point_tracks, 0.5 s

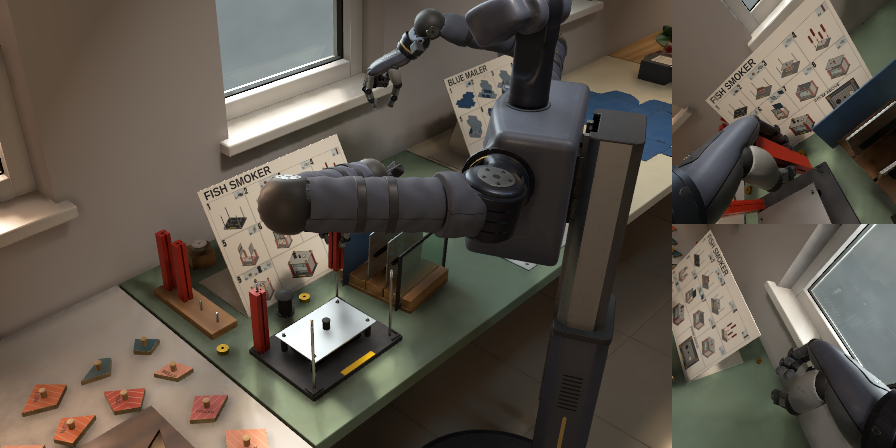R 117 -306 1881, 1 85 53, -98 -9 16, 22, tips 15 28 125, 24 65 125, 6 66 126, -10 40 66, -22 39 60. L 0 33 1614, -1 85 52, 71 37 -60, 19, tips 14 -28 124, 23 -62 124, 6 -62 125, -10 -43 56, -22 -42 51. Base. Camera 1062, -1 -85 -53
0: (383.0, 54.0, 1.818)
1: (390.2, 101.0, 1.878)
2: (373.5, 100.0, 1.884)
3: (0.015, 0.028, 0.125)
4: (0.024, 0.065, 0.125)
5: (0.006, 0.066, 0.126)
6: (-0.010, 0.040, 0.066)
7: (-0.022, 0.039, 0.060)
10: (335.3, 189.3, 1.551)
11: (341.5, 241.8, 1.602)
12: (328.7, 234.9, 1.625)
13: (0.014, -0.028, 0.124)
14: (0.023, -0.062, 0.124)
15: (0.006, -0.062, 0.125)
16: (-0.010, -0.043, 0.056)
17: (-0.022, -0.042, 0.051)
base: (0.000, 0.000, 0.000)

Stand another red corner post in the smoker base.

0: (383.7, 53.8, 1.816)
1: (390.8, 100.8, 1.877)
2: (374.1, 99.7, 1.883)
4: (0.024, 0.066, 0.126)
5: (0.006, 0.065, 0.125)
7: (-0.021, 0.039, 0.059)
10: (336.0, 197.0, 1.559)
11: (339.4, 247.6, 1.614)
12: (331.7, 243.3, 1.628)
13: (0.015, -0.046, 0.118)
14: (0.022, -0.055, 0.122)
15: (0.006, -0.053, 0.123)
17: (-0.022, -0.042, 0.050)
